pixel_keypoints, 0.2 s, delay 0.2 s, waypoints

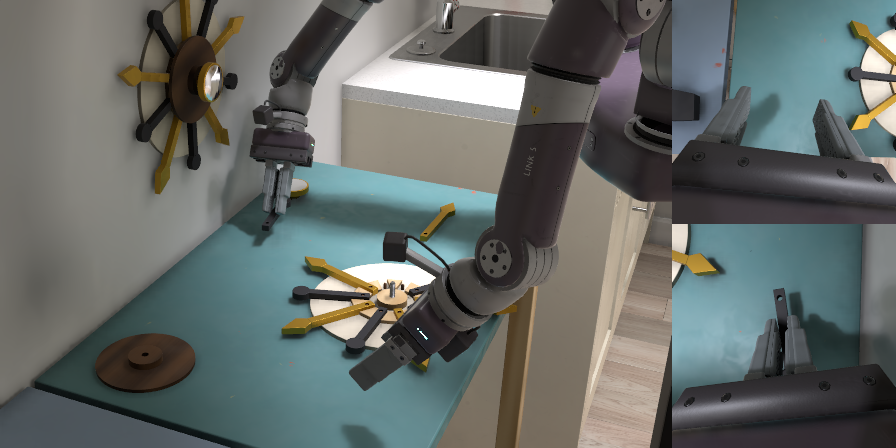R -100 -29 1581, -14 99 -10, -97 -11 20, 11. L 51 150 1094, -57 53 62, 49 -39 78, 70. Base. Camera 1550, 1 -89 -45

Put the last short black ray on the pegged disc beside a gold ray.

R499375441507489442494489438 L611620499561668499525727499 B500500500
